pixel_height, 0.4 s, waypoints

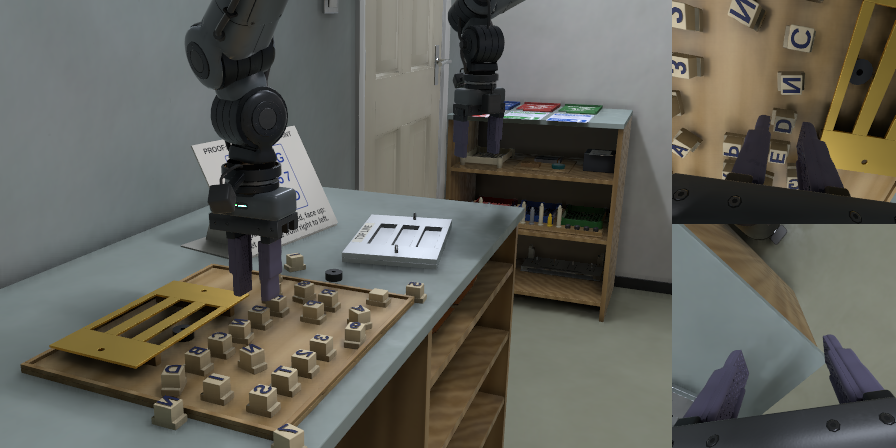R 287 269 1472, 0 100 0, 87 0 48, 74. L -99 321 836, 0 100 -1, -90 1 44, 29. Base. Camera 382, 0 28 96, 100 1 0

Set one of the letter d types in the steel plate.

R476148113 L256309030501499501500 B500500500
